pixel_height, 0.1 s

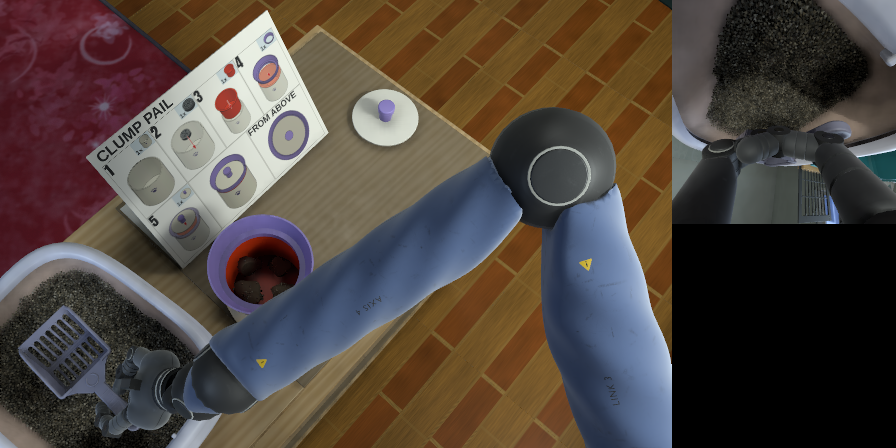R -346 1023 158, -66 74 12, -12 5 -99, 0, tips 0 -2 164, 15 -26 118, -15 32 178. Base. Camera 1173, 0 92 40, 100 0 0

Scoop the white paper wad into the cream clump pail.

R106401149500500502500t500505498i500500500m500484495 B500500501
